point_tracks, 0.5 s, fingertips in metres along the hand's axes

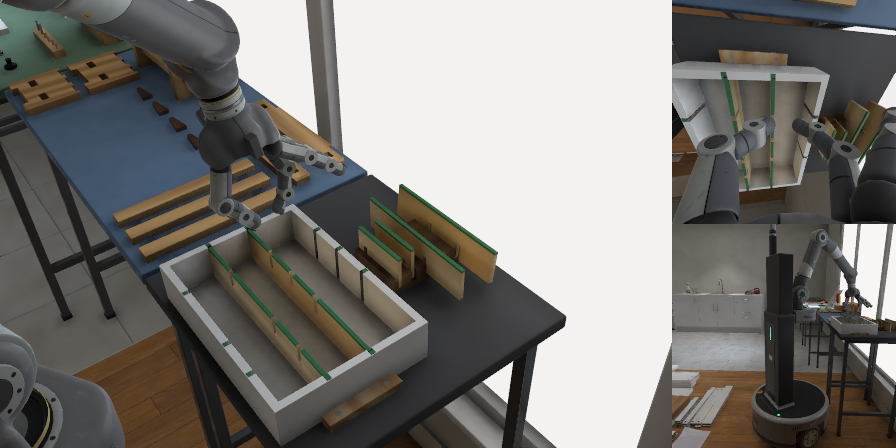R -109 -23 1108, 25 77 59, 79 -51 33, 22, tips 0 -24 175, 30 124 157, 0 21 178, -30 125 156. Base. Camera 800, -6 -78 -62
0: (237.6, 141.9, 1.037)
1: (251.9, 214.8, 1.101)
2: (274.8, 200.8, 1.115)
3 thumb: (0.000, -0.024, 0.175)
4 index: (0.030, 0.124, 0.157)
5 middle: (0.000, 0.021, 0.178)
6 ring: (-0.030, 0.125, 0.156)
base: (0.000, 0.000, 0.000)

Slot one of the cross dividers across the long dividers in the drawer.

0: (314.7, 115.5, 1.033)
1: (325.0, 180.5, 1.118)
2: (346.6, 164.7, 1.127)
4 index: (0.030, 0.125, 0.157)
5 middle: (0.000, 0.022, 0.178)
6 ring: (-0.030, 0.125, 0.157)
